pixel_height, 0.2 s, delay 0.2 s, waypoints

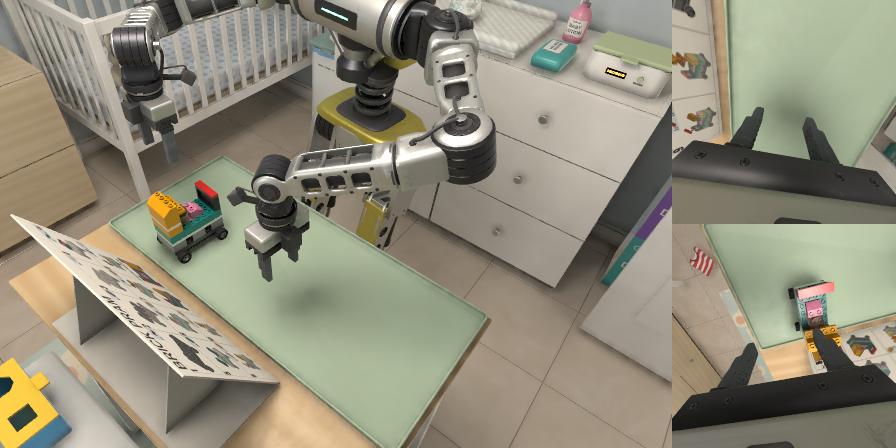R -333 567 766, -1 100 -1, 73 0 -68, 78. L -77 674 556, 0 100 0, 67 0 74, 56. Base. Camera 787, 3 71 70, 100 -4 0

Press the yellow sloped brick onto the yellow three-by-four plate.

R164116238501500499500 L279263114500501500500 B500500500
